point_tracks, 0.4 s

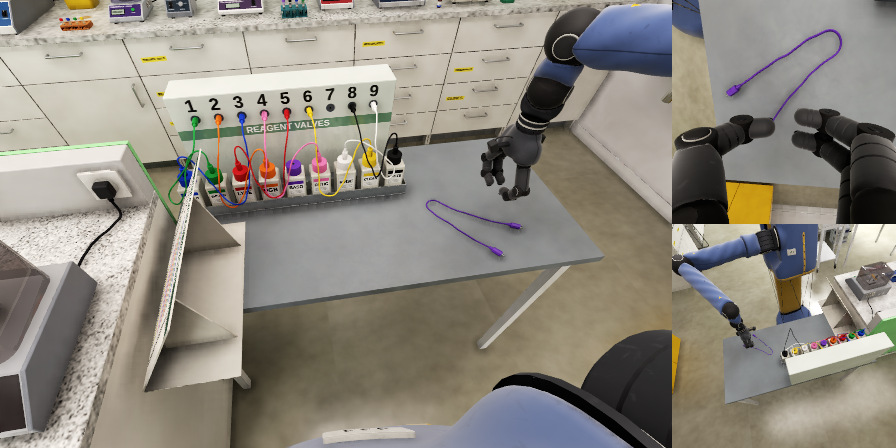R 420 -92 828, -1 66 75, -17 -74 65, 20, tips 0 -22 159, 15 21 160, -15 20 160. Base. Camera 1506, -1 -64 -77
0: (517.1, 148.6, 0.738)
1: (501.1, 192.6, 0.815)
2: (493.3, 182.3, 0.841)
3: (0.000, -0.022, 0.159)
4: (0.015, 0.021, 0.160)
5: (-0.015, 0.020, 0.160)
base: (0.000, 0.000, 0.000)

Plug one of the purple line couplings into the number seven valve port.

0: (540.0, 172.0, 0.755)
1: (519.9, 212.4, 0.833)
2: (516.3, 201.4, 0.859)
5: (-0.015, 0.021, 0.160)
